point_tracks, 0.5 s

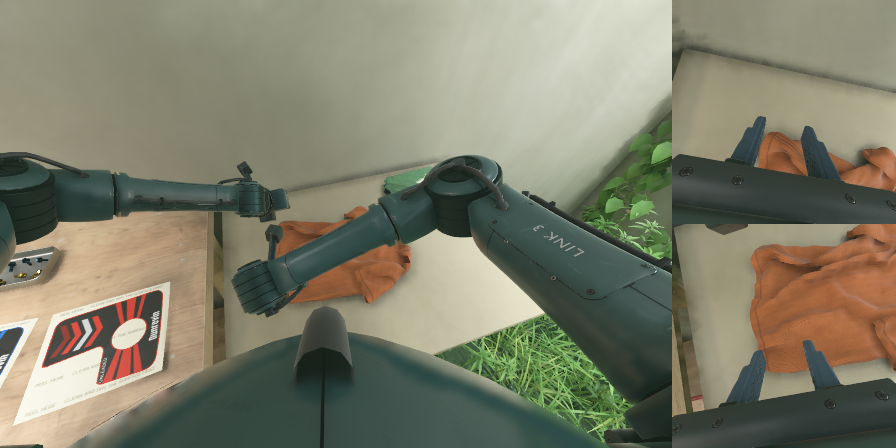R -113 116 569, -2 13 99, 98 -19 4, 46. L -172 -51 714, 0 -1 100, 98 -21 0, 44. Base. Head -2 48. Camera 599, 0 -67 -74
0: (272.0, 280.1, 0.450)
1: (269.5, 278.3, 0.568)
2: (299.0, 272.3, 0.571)
10: (260.8, 201.6, 0.594)
11: (284.6, 202.2, 0.714)
12: (262.1, 207.0, 0.714)
base: (0.000, 0.000, 0.000)
head: (-0.035, 0.839)

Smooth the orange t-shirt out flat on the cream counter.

0: (255.2, 292.6, 0.469)
1: (257.8, 290.7, 0.587)
2: (286.2, 284.3, 0.588)
10: (263.4, 211.3, 0.622)
11: (285.9, 210.3, 0.742)
12: (264.2, 214.9, 0.742)
head: (-0.034, 0.837)
